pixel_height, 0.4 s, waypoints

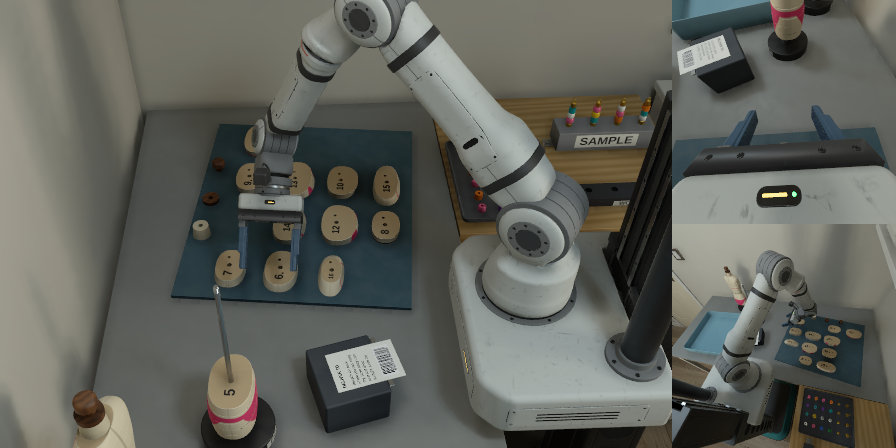R -123 1041 970, -5 67 -74, -100 0 7, 78. Base. Camera 1153, 0 70 72, 100 0 0

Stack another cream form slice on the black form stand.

R279250071501500499500
